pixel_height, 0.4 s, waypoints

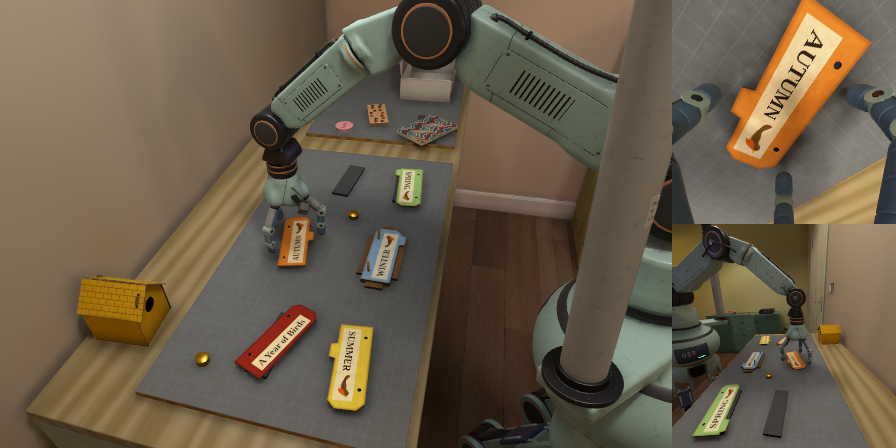R -130 647 789, 0 100 0, -100 0 3, 112, tips 0 -64 146, 55 32 147, -56 32 147. Base. Camera 690, -3 63 78, 100 5 0

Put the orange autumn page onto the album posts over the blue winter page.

R291234027501500501501t500499500i500500500m499500500 B500500500
